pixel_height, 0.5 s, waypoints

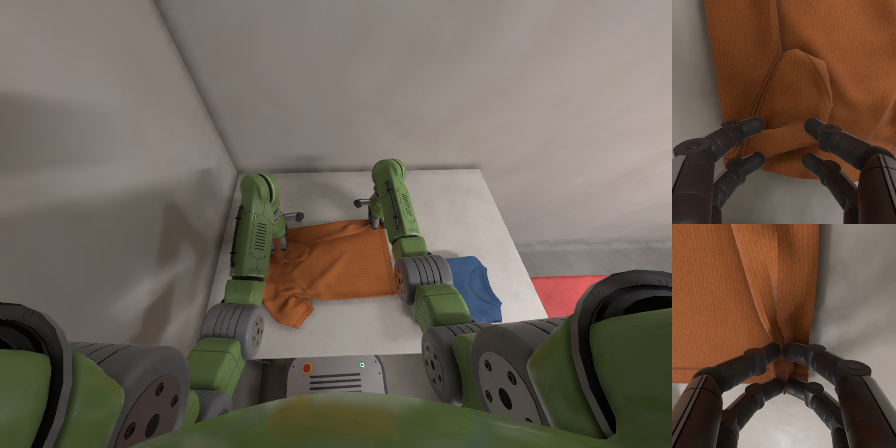R 147 754 476, 0 100 0, -11 0 99, 0, tips 18 -9 145, 18 7 144, -18 8 144, -18 -8 144. L -182 709 377, 0 100 -1, 13 -1 -99, 35, tips 19 25 147, 18 -25 147, -18 -26 147, -18 26 147. Base. Head -3 58. Camera 779, 0 85 53, 100 0 0

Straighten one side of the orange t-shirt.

R376222025500500500499t500520489i500474484m500473483r500527484 L275227081501500500499t500500500i500500500m500500500r500500500 B500500500
